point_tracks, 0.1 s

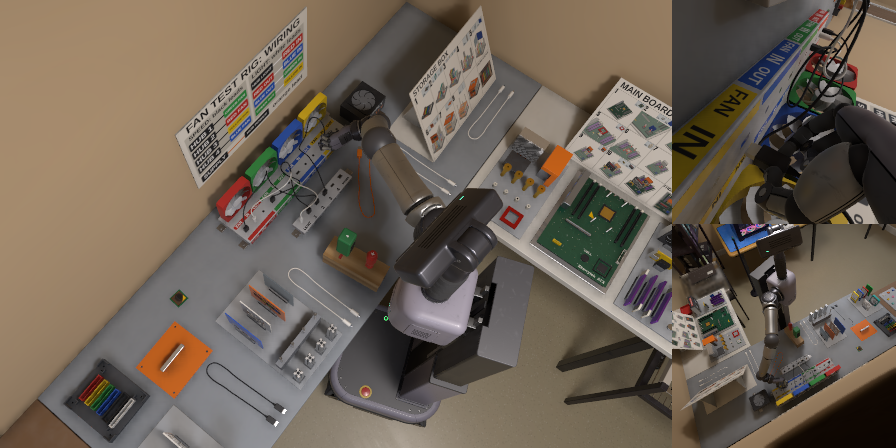R -44 -278 1806, -70 -28 66, -61 70 -36, 4, tips 16 28 91, 15 51 93, 5 38 52, -9 37 46. Base. Camera 2443, 5 -36 -93
0: (347.9, 144.1, 1.727)
1: (323.7, 134.8, 1.810)
2: (319.1, 139.6, 1.802)
3: (0.016, 0.028, 0.091)
4: (0.015, 0.051, 0.093)
5: (0.005, 0.038, 0.052)
6: (-0.009, 0.037, 0.046)
base: (0.000, 0.000, 0.000)

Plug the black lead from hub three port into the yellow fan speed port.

0: (346.9, 146.2, 1.728)
1: (322.4, 136.6, 1.810)
2: (318.6, 140.8, 1.804)
3: (0.017, 0.046, 0.079)
4: (0.019, 0.032, 0.081)
5: (0.005, 0.038, 0.053)
